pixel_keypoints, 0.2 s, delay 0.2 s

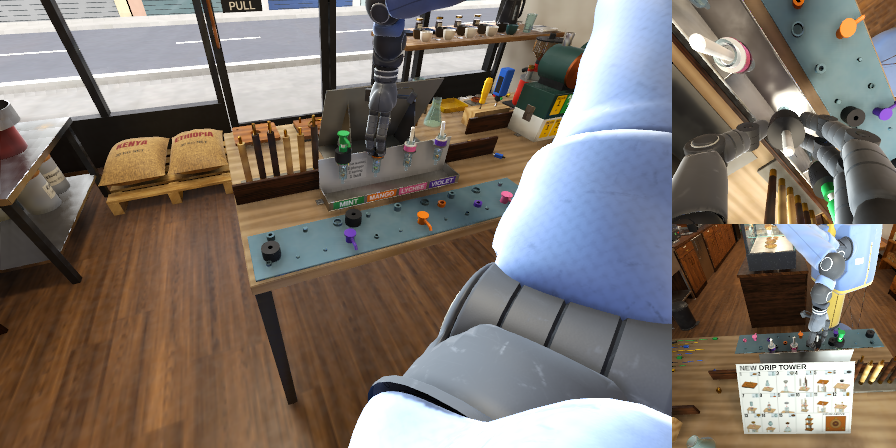R 125 -231 884, -1 77 64, -33 60 -73, 36, tips 0 -30 176, 15 29 178, -15 29 178. Base. Camera 1374, 0 -75 -66

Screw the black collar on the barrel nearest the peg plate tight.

R548319499548379485536383516t500510497i500492497m500489497 B500500500
